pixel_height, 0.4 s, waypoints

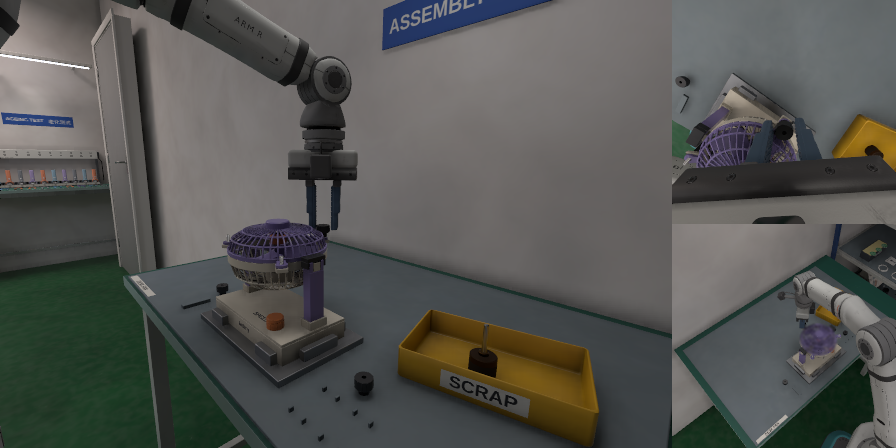R -21 107 559, 0 100 0, 100 0 -8, 26. Base. Camera 275, 0 19 98, 100 -1 0

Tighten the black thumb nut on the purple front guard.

R325221169499584500484
